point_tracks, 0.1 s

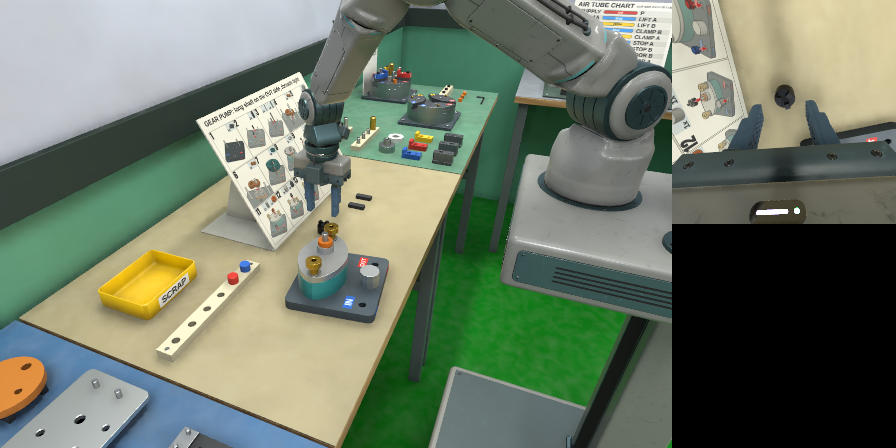R -28 -36 990, 0 85 52, 91 22 -36, 48. Base. Camera 550, 0 -85 -52
0: (321.0, 155.1, 0.927)
1: (308.1, 203.4, 1.002)
2: (336.1, 209.7, 0.978)
base: (0.000, 0.000, 0.000)

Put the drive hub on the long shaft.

0: (320.6, 154.8, 0.926)
1: (307.9, 203.1, 1.001)
2: (335.8, 209.5, 0.977)
